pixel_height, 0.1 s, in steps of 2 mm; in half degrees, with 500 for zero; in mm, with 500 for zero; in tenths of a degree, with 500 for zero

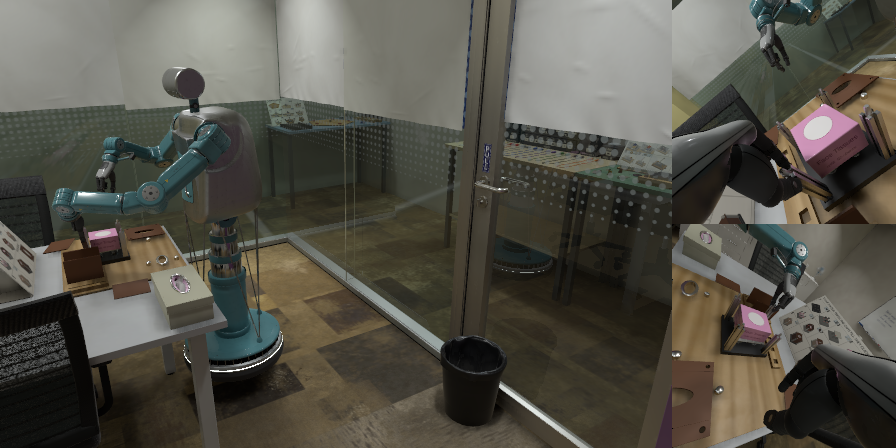R -1002 566 2022, 0 100 0, -27 0 -96, 17, tips 15 24 124, 15 69 125, 6 44 74. L -956 633 1668, 1 99 16, 54 13 -83, 4, tips 17 -33 124, 17 -59 125, 7 -45 62. Base. Camera 1517, -1 34 94, 100 2 0

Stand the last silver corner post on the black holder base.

R107193475500500500499t500499500i500500500m500500500 L081237441500500500496t502481494i502518493m500500500
